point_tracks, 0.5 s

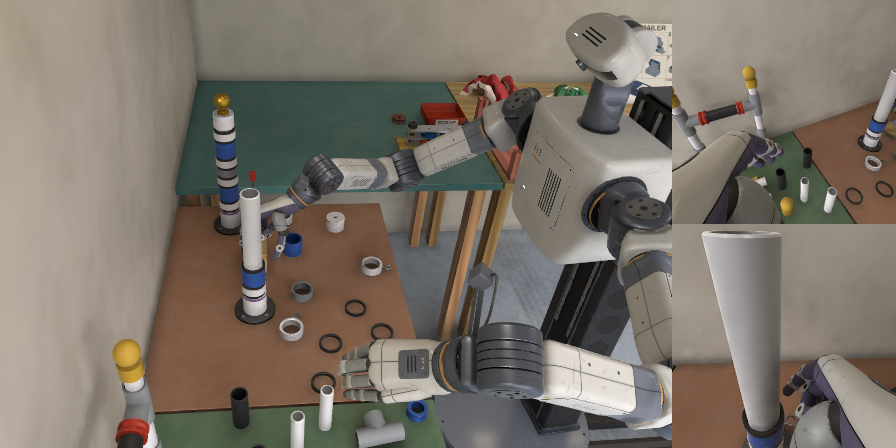R -170 59 1311, -20 98 6, -96 -20 18, 40, tips 15 9 124, 15 85 125, 6 44 74, -10 40 66, -22 39 59. L 75 197 817, -5 35 94, 100 5 3, 96, tips 15 12 123, 21 -106 124, 4 -106 125, -13 -107 122, -28 -104 102. Camera 1015, 5 -79 -61
0: (269.4, 197.0, 1.304)
1: (271.9, 252.3, 1.306)
2: (246.8, 246.6, 1.316)
3: (0.015, 0.009, 0.124)
4: (0.015, 0.085, 0.125)
5: (0.006, 0.044, 0.074)
6: (-0.010, 0.040, 0.066)
7: (-0.022, 0.039, 0.059)
10: (402.0, 351.5, 0.705)
11: (429.9, 365.5, 0.819)
12: (347.3, 361.9, 0.815)
13: (0.015, 0.012, 0.123)
14: (0.021, -0.106, 0.124)
15: (0.004, -0.106, 0.125)
16: (-0.013, -0.107, 0.122)
17: (-0.028, -0.104, 0.102)

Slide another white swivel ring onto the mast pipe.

0: (301.6, 214.1, 1.315)
1: (305.5, 268.6, 1.323)
2: (280.0, 263.2, 1.333)
7: (-0.021, 0.039, 0.059)
10: (402.2, 351.3, 0.705)
11: (430.0, 365.4, 0.819)
12: (347.5, 361.7, 0.815)
